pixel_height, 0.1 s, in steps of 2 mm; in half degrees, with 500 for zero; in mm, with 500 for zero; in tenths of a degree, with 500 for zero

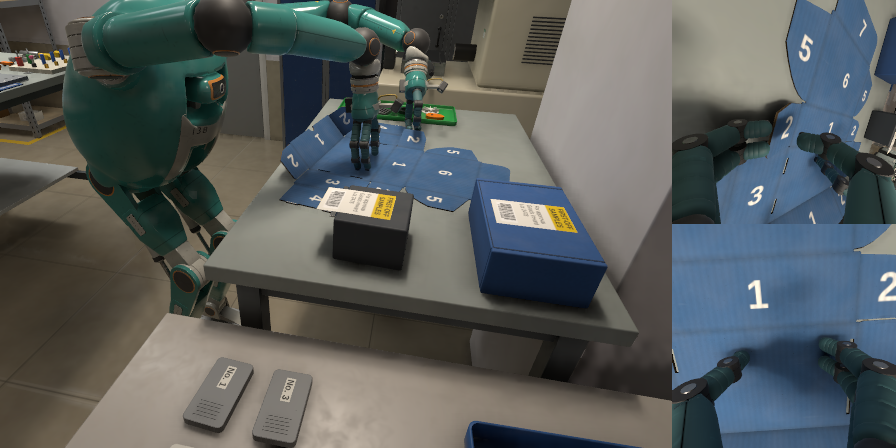R 88 376 884, 12 99 -8, -37 -3 -93, 76, tips 0 -47 145, 12 46 147, -12 46 147. L 217 361 1032, 0 80 -60, -8 -60 -79, 25, tips 0 21 129, 12 -20 130, -12 -21 130. Base. Camera 1246, 2 54 84, 100 -3 0

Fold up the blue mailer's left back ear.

R366163425500499501485t500503501i500500500m500496502 L414125449494512509498i500500500m500505499
